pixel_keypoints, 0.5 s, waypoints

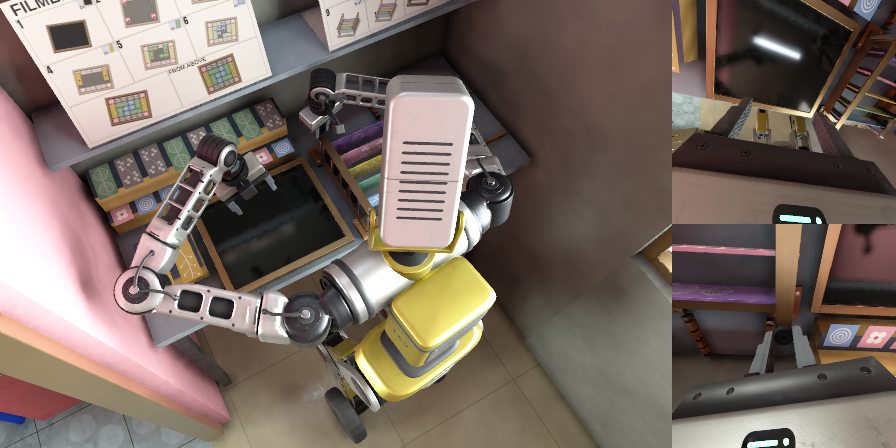R -43 -256 1385, -6 33 94, -72 64 -27, 24. L -186 -62 1162, 20 36 91, 80 -59 6, 85. Base. Camera 2049, -1 -46 -89

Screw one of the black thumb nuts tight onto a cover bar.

R485322500487360495480356505 L398423500 B500500500
